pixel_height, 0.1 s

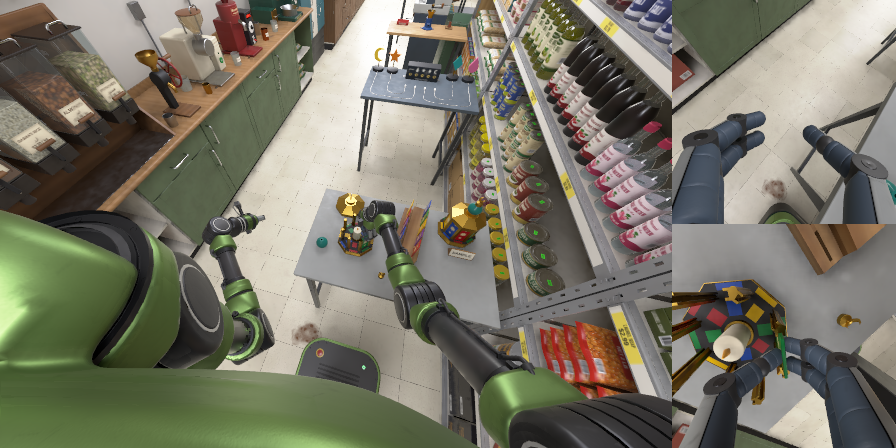R 138 866 496, 7 99 -12, 52 -14 -84, 0, tips 0 -9 144, 12 7 146, -12 7 146. L -360 795 528, -20 79 59, 94 -2 34, 39, tips 0 29 145, 12 -28 147, -12 -28 147. Base. Camera 1006, 0 84 54, 100 0 0

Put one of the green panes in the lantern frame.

R366235139500500500501t500498500i500502500m500502500 L250220211500500500493t500496500i500505500m500505500 B500500500
